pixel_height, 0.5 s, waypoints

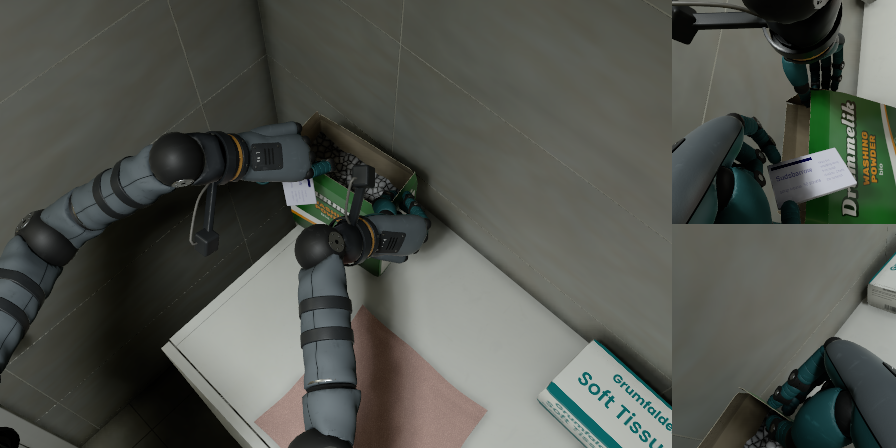R 73 950 517, 6 59 81, 93 25 -26, 5, tips 15 32 124, 21 51 126, 4 53 125, -13 50 122, -28 49 109. L -81 883 535, 10 86 51, -99 12 0, 25, tips 16 -20 107, 17 -73 108, 6 -45 63, -10 -43 56, -22 -41 51. Camera 1166, -2 89 45, 100 3 0

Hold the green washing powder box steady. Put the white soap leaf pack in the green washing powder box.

R401198216501498501495t499511497i499492497m501497499r500494497l500500500 L318132311521531516485t500493498i501507498m500500500r500500500l500500500
